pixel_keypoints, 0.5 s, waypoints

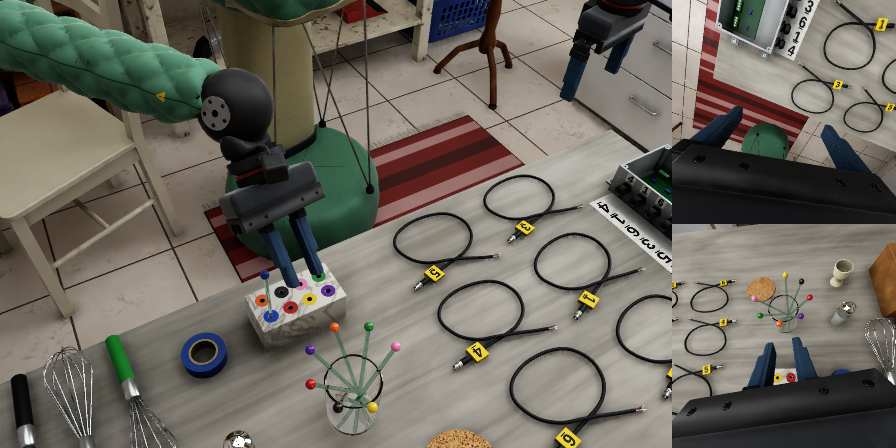R -41 57 705, 36 91 19, -79 41 -46, 24. L 404 -231 920, 0 67 74, -78 47 -42, 110. Camera 739, 0 -67 -74

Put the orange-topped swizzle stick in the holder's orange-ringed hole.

R445455522497580506468603505 L780174500
